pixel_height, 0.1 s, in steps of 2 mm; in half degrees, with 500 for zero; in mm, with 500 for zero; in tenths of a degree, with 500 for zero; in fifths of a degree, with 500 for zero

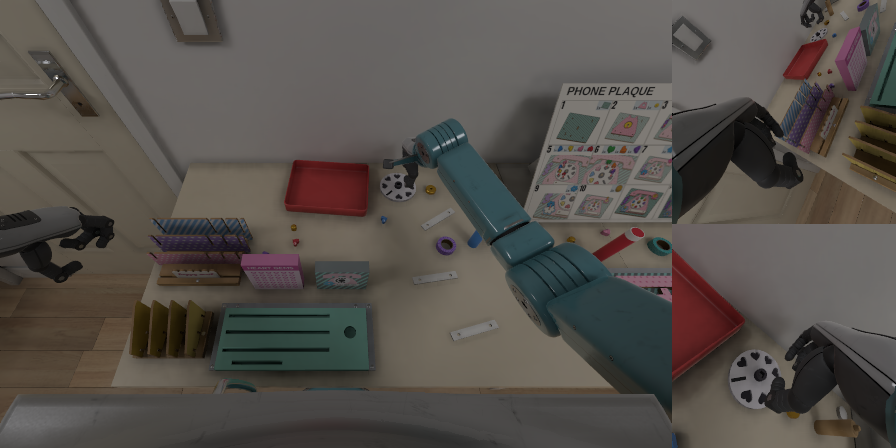R 172 559 504, 1 100 0, 4 0 100, 18, tips 17 24 106, 17 71 107, 6 44 74. L -390 436 217, 0 100 0, -50 0 -87, 17, tips 17 -24 106, 17 -70 108, 6 -44 74. Base. Head 0 57. Camera 1388, 0 84 54, 100 0 0

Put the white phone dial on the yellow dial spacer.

R401177409500500500499t500500500i500500500m500500500 L092256476500500500501t500500500i500499500m500500500 B500500500
